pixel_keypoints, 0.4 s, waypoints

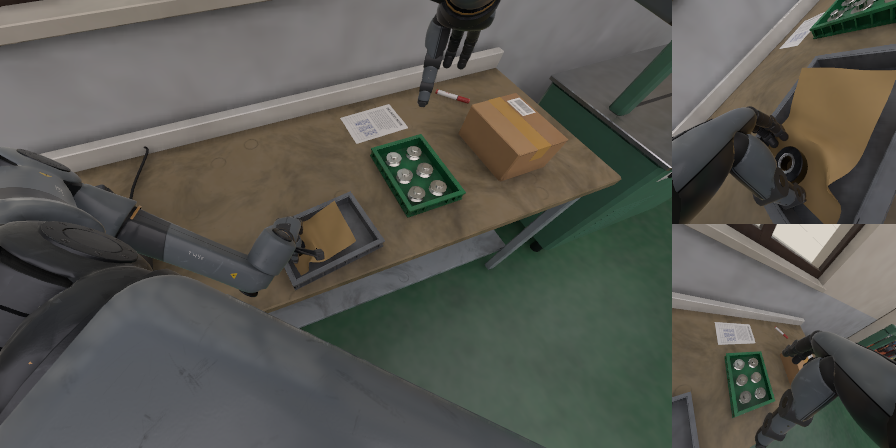R 159 -240 467, 0 51 86, 41 -78 47, 96, tips 17 -13 122, 29 106 123, 6 107 125, -18 107 121. L -109 56 776, 1 50 87, 4 86 -50, 68, tips 17 -5 124, 27 -89 125, 6 -89 125, -16 -89 121. Camera 1544, 0 -51 -86

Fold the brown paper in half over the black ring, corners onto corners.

R623148500i500500500m500500500r500500500 L453497505459553505460509504t500500500i500499500m500499500r500500500
